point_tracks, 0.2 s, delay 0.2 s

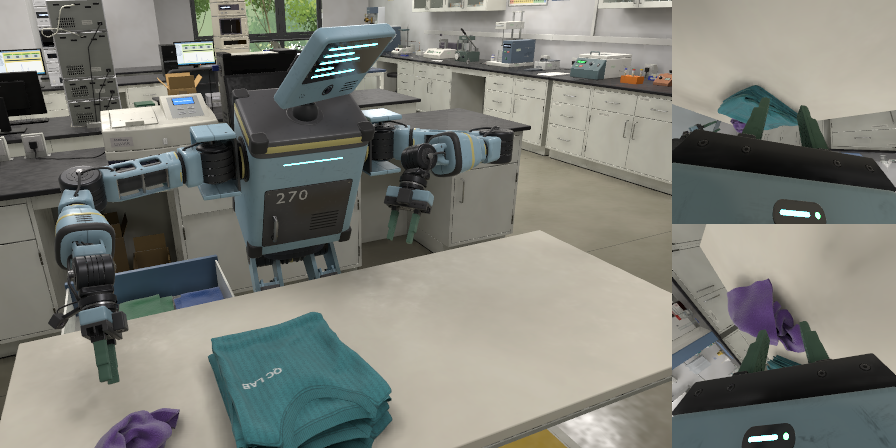R -426 285 995, 28 91 -31, -13 36 93, 44. L 159 32 1316, -25 96 -15, 88 16 -44, 40. Base. Camera 1516, -3 -93 -37
0: (98.9, 313.4, 1.032)
1: (103.5, 373.3, 0.966)
2: (112.6, 376.4, 1.025)
10: (410.1, 190.0, 1.334)
11: (410.5, 237.9, 1.302)
12: (387.9, 233.8, 1.329)
base: (0.000, 0.000, 0.000)

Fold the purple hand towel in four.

0: (80.9, 345.0, 1.011)
1: (85.7, 405.0, 0.936)
2: (92.0, 411.1, 0.990)
10: (410.2, 190.1, 1.334)
11: (410.6, 238.0, 1.302)
12: (388.0, 233.9, 1.329)
